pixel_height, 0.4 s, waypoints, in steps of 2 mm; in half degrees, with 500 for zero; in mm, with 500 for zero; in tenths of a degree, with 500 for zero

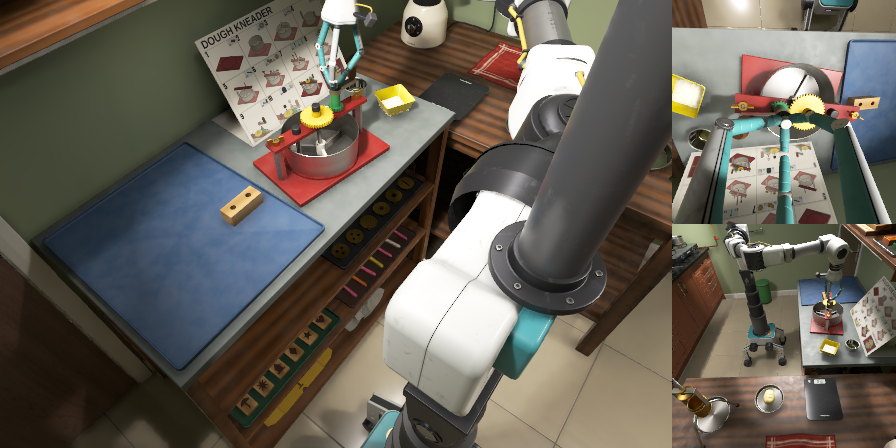R -33 631 952, -13 98 -12, -93 -16 -32, 10, tips 0 -10 198, 12 7 199, -8 6 199. Base. Camera 1677, -4 78 63, 100 5 0

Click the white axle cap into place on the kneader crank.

R334082523500500500505t500497500i502501500m498501500 B500500500
